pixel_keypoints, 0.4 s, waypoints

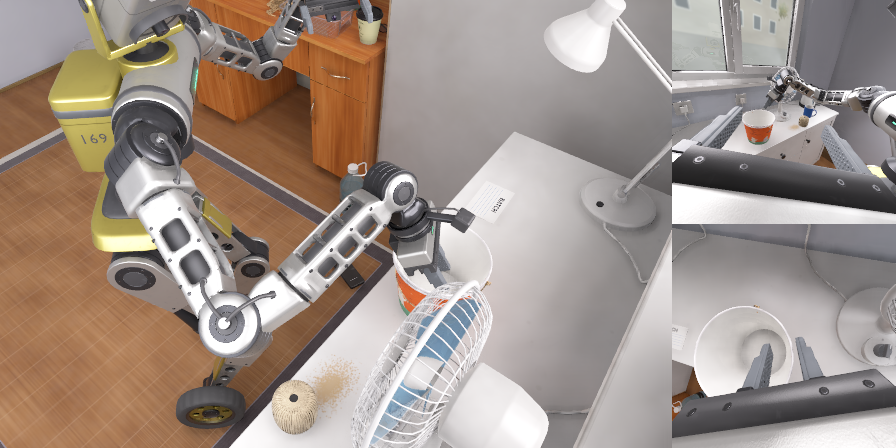R 176 84 832, 47 66 58, -20 72 -66, 33. L 7 -404 998, 18 77 -61, -98 20 -4, 110. Camera 858, 0 -67 -74

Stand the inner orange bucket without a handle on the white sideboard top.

R575522514604575510602608516 L492154500
